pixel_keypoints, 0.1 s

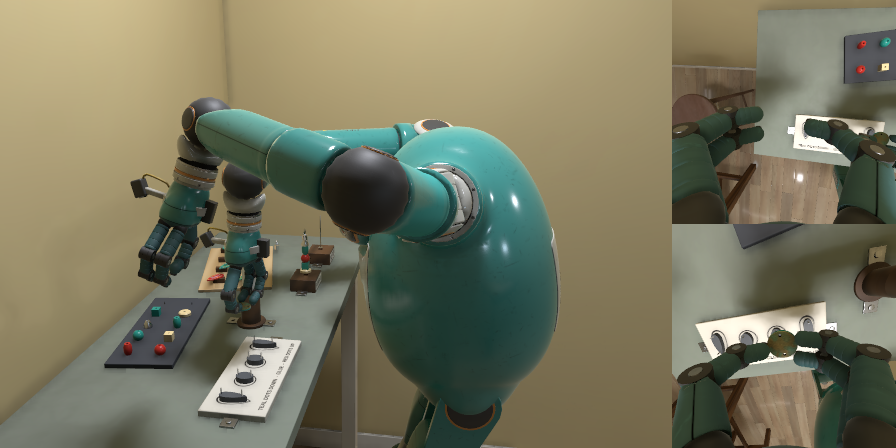R -165 148 1108, -5 96 28, 29 -25 92, 24, tips 0 -23 130, 12 18 131, -12 17 130. L -248 80 904, -31 93 20, 15 -16 98, 40, tips 0 29 130, 12 -28 131, -12 -28 131. Base. Camera 577, -1 -95 -30

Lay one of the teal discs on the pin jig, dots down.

R414556487412656496420647482t500503498i500497498m500498499 L352465500339572503320589498t500500500i500500500m500500500
